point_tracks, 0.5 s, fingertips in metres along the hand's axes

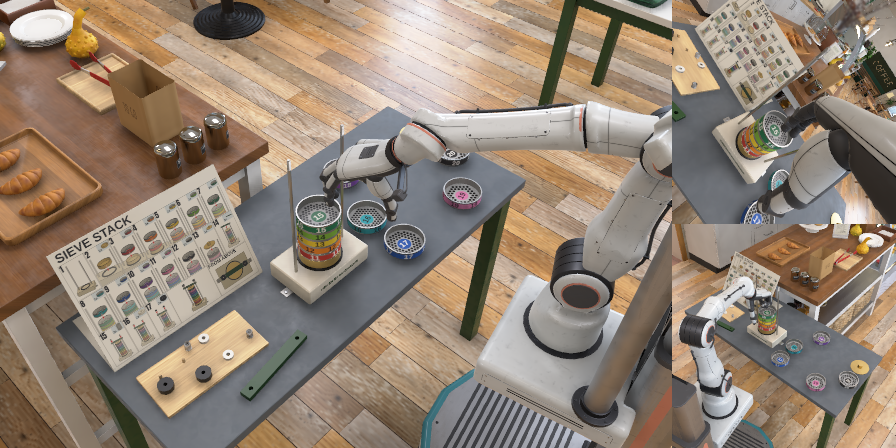R 56 -42 1493, 6 57 82, -92 -29 27, 120, tips 21 -4 177, 33 137 178, 9 137 178, -14 58 92, -30 56 83. Base. Camera 1303, 0 -70 -72
0: (358.7, 169.5, 1.395)
1: (390.0, 213.2, 1.474)
2: (331.3, 195.1, 1.512)
3 thumb: (0.021, -0.004, 0.177)
4 index: (0.033, 0.137, 0.178)
5 middle: (0.009, 0.137, 0.178)
6 ring: (-0.014, 0.058, 0.092)
7 little: (-0.030, 0.056, 0.083)
base: (0.000, 0.000, 0.000)

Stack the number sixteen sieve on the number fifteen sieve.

0: (391.0, 166.1, 1.464)
1: (419.8, 205.8, 1.548)
2: (361.2, 193.3, 1.577)
6 ring: (-0.014, 0.057, 0.093)
7 little: (-0.030, 0.056, 0.085)
